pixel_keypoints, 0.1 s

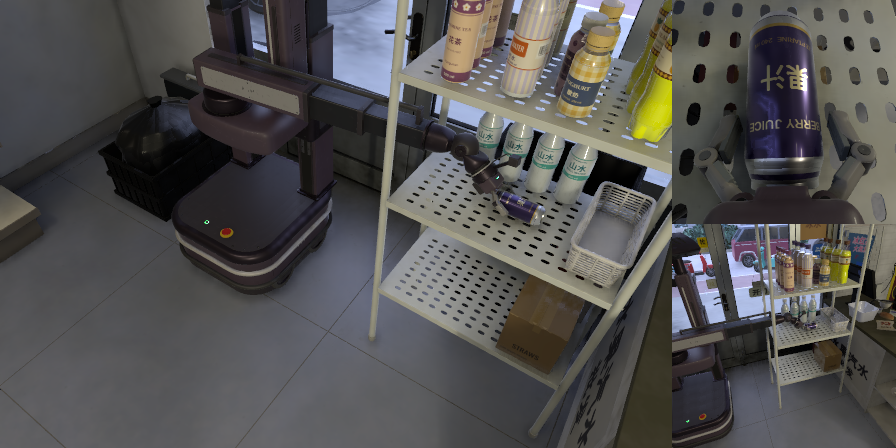R 449 -43 1304, 62 78 3, -58 48 -66, 68. Camera 912, 0 -71 -71

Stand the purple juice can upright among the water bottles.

R644419499678465493669482506
